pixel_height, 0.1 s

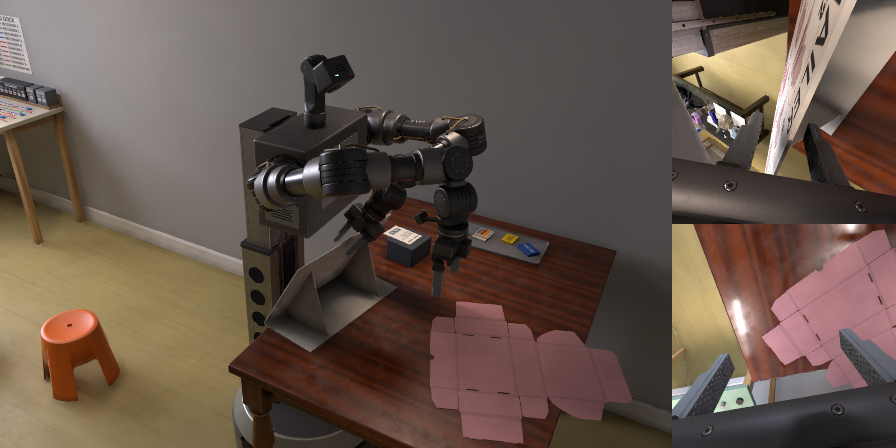R 264 823 1185, 0 100 0, 49 0 87, 110. L 30 942 1526, -59 80 2, 65 50 -57, 44. Base. Camera 1184, 0 50 87, 100 -1 0

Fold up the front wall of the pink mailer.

R445278361 L351235273500500500500 B500500500
